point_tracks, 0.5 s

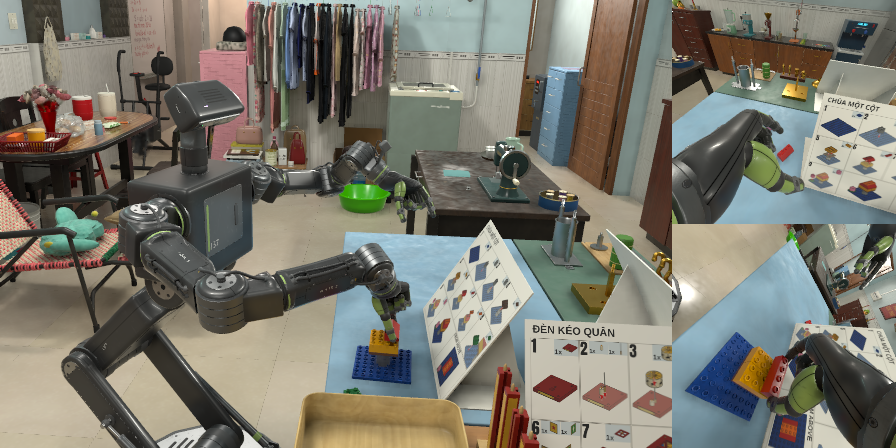R 124 226 1295, 28 92 28, 14 -33 93, 39, tips 14 9 124, 15 81 125, 7 45 63, -10 43 55, -22 42 50. L 217 -23 1561, 28 92 -28, -89 14 -44, 53, tips 15 0 125, 15 -94 125, 6 -43 74, -10 -40 66, -21 -39 59. Base. Camera 739, 3 -94 -33
0: (377.7, 276.9, 1.262)
1: (391.0, 332.5, 1.268)
2: (392.3, 319.2, 1.323)
3: (0.014, 0.009, 0.124)
4: (0.015, 0.081, 0.125)
5: (0.007, 0.045, 0.063)
6: (-0.010, 0.043, 0.055)
7: (-0.022, 0.042, 0.050)
10: (402.5, 173.7, 1.595)
11: (405.3, 216.0, 1.545)
12: (428.1, 212.4, 1.578)
13: (0.015, 0.000, 0.125)
14: (0.015, -0.094, 0.125)
15: (0.006, -0.043, 0.074)
16: (-0.010, -0.040, 0.066)
17: (-0.021, -0.039, 0.059)
base: (0.000, 0.000, 0.000)

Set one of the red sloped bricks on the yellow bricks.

0: (377.4, 279.3, 1.264)
1: (390.9, 333.0, 1.278)
2: (391.9, 323.0, 1.319)
3: (0.016, 0.032, 0.121)
4: (0.017, 0.058, 0.121)
6: (-0.011, 0.043, 0.055)
10: (402.5, 173.7, 1.595)
11: (405.2, 216.0, 1.545)
12: (428.0, 212.4, 1.577)
13: (0.016, -0.001, 0.125)
15: (0.006, -0.043, 0.075)
